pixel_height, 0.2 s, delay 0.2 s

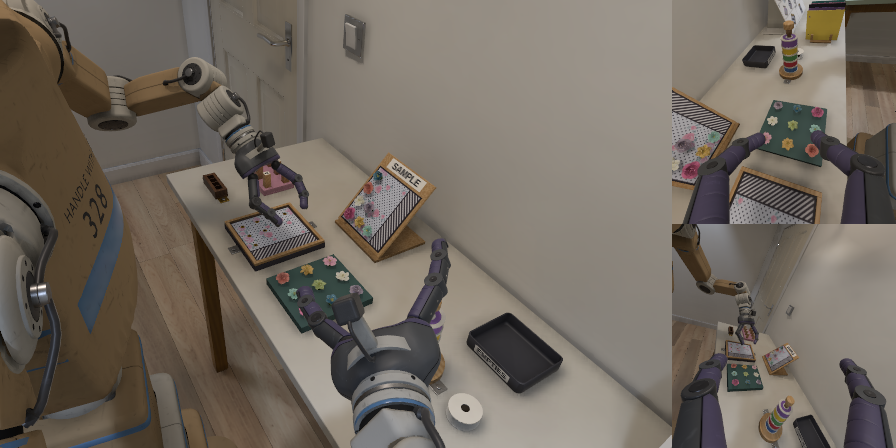R 53 345 377, -3 7 100, 90 -43 6, 126, tips 0 -74 146, 0 74 147. L -59 560 790, 61 64 -47, -65 6 -76, 52, tips 0 39 146, 0 -29 147. Base. Camera 718, 3 60 80, 100 -5 0

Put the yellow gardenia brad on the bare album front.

R371274372500500500500 L305249075505492516475t500487499i500509498 B500500500
